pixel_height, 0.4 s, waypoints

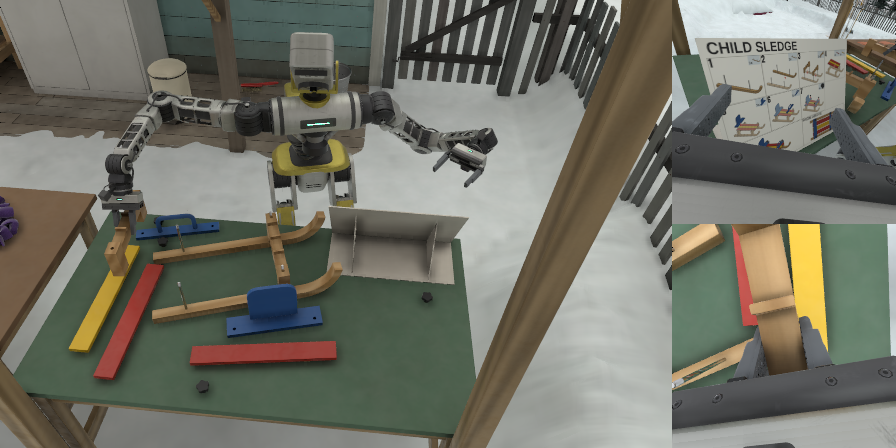R -630 1159 1157, 1 89 -45, -100 0 -2, 34. L 397 1054 1327, -66 19 -73, -74 3 68, 110. Base. Camera 1318, 1 69 72, 100 -2 0

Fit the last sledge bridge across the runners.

R156229222500482500467 L450174264 B500500500
